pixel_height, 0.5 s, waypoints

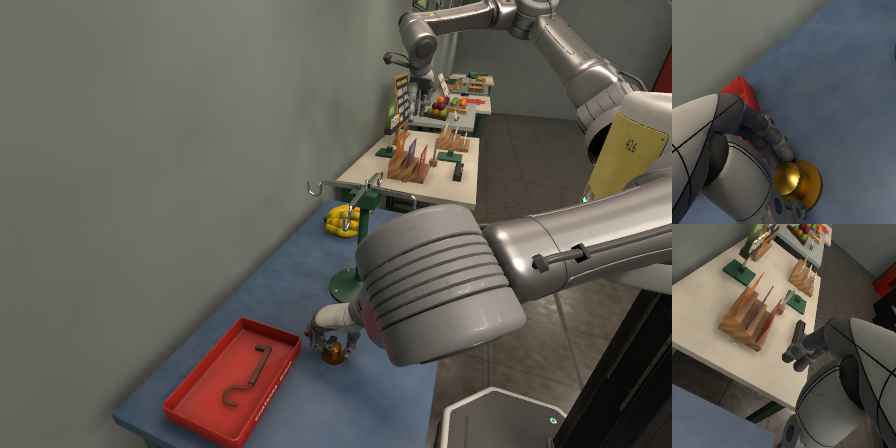R 254 201 1102, 0 100 0, 45 0 90, 104, tips 9 -10 133, 26 113 134, 7 112 136, -11 44 71. L 12 591 515, 0 100 0, 93 0 -37, 40, tips 14 -22 134, 25 -79 136, 7 -79 135, -11 -43 71. Base. Camera 616, 1 48 88, 100 -3 0

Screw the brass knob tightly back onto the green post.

R413114414500500500499t500500500m500500500r500499499 L333347025500500500485t501495500i500511500m500507500r500500500 B500500500
